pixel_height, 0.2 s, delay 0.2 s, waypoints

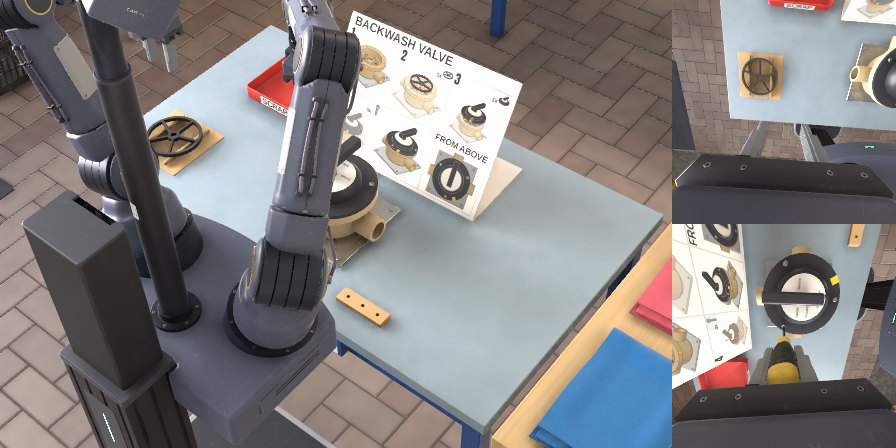R -112 1283 1538, 0 100 0, -55 -1 -84, 29. L -408 1232 1617, 0 100 0, 76 0 -65, 46. Base. Camera 1540, -4 73 68, 100 5 0

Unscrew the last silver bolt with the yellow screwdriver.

R312101251500462500471 L162059308 B500500501
